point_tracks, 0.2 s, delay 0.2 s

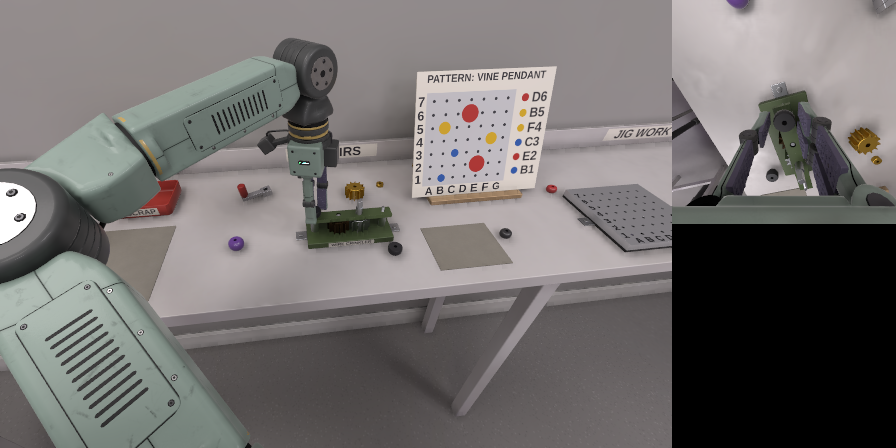R -43 -31 606, 0 75 66, 15 -65 75, 35. Camera 445, 0 -76 -66
0: (308.9, 149.2, 0.528)
1: (309.3, 215.7, 0.586)
2: (315.1, 198.0, 0.627)

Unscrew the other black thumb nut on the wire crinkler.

0: (308.8, 149.2, 0.528)
1: (299.2, 211.1, 0.597)
2: (325.2, 202.3, 0.617)
